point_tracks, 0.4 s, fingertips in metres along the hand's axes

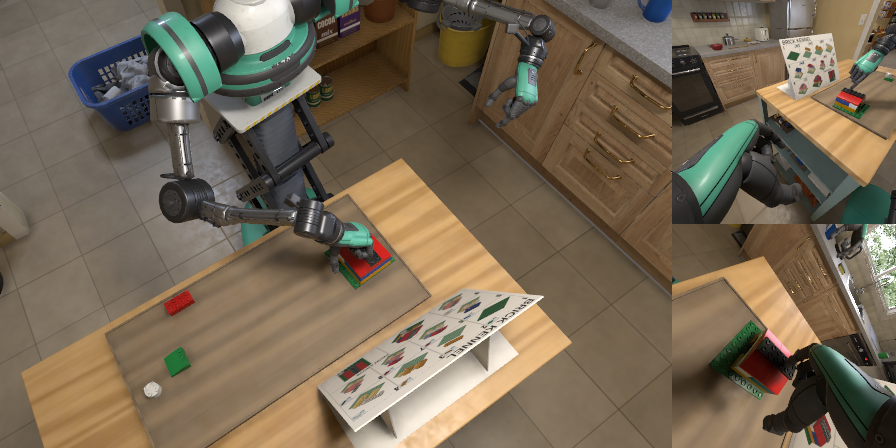R 37 81 1135, 7 74 67, 81 -43 39, 53, tips 15 0 124, 15 94 126, 6 44 74, -10 41 66, -22 39 60. L 407 -283 1253, -53 53 66, -21 -84 50, 38, tips 15 -10 124, 15 -84 125, 6 -43 74, -10 -40 66, -21 -39 59. Base. Camera 2014, -4 -50 -86
0: (348.3, 219.3, 1.054)
1: (338.1, 265.2, 1.120)
2: (363.5, 250.6, 1.149)
3 thumb: (0.015, 0.000, 0.124)
4 index: (0.015, 0.094, 0.126)
5 middle: (0.006, 0.044, 0.074)
6 ring: (-0.010, 0.041, 0.066)
7 little: (-0.022, 0.039, 0.060)
10: (531.1, 78.4, 1.174)
11: (489.5, 104.2, 1.268)
12: (498.0, 120.7, 1.239)
13 thumb: (0.015, -0.010, 0.124)
14 index: (0.015, -0.084, 0.125)
15 middle: (0.006, -0.043, 0.074)
16 ring: (-0.010, -0.040, 0.066)
17 little: (-0.021, -0.039, 0.059)
base: (0.000, 0.000, 0.000)

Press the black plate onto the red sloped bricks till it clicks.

0: (348.6, 225.3, 1.079)
1: (338.4, 269.7, 1.145)
2: (363.2, 255.3, 1.175)
3 thumb: (0.016, 0.001, 0.124)
6 ring: (-0.010, 0.041, 0.065)
7 little: (-0.021, 0.039, 0.059)
10: (531.3, 78.6, 1.175)
11: (489.7, 104.3, 1.268)
12: (498.2, 120.9, 1.239)
16 ring: (-0.010, -0.040, 0.065)
17 little: (-0.021, -0.040, 0.059)
